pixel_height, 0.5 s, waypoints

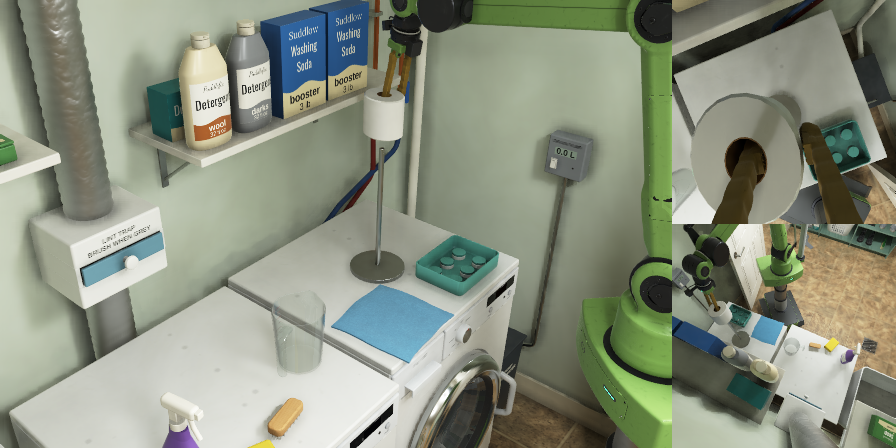R 139 600 1625, -11 98 15, 77 -1 64, 31. Camera 1076, 0 50 86, 100 0 0

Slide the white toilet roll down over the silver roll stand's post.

R391114439499503500491
